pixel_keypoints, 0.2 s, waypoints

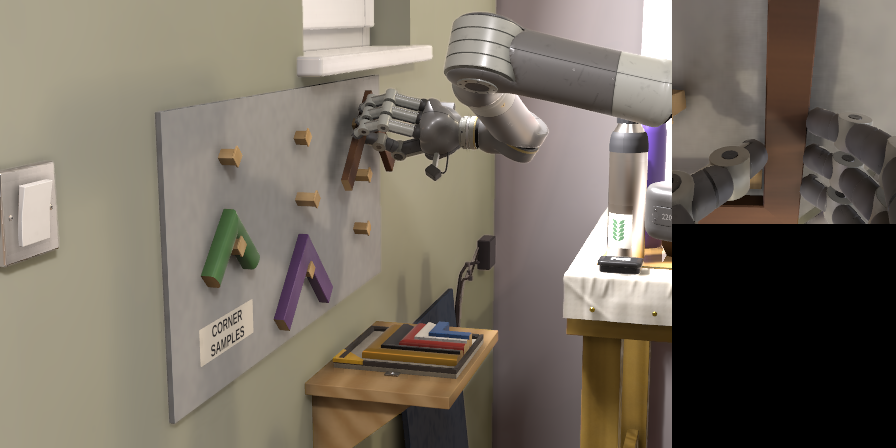R 62 -175 2036, -95 -6 31, -22 -57 -79, 27, tips 0 -25 175, 30 25 177, 0 25 177, -30 25 178. Camera 1517, -2 -98 -18

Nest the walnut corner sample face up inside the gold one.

R601361498540369495537352500t500517495i500491498m500492498r500491498
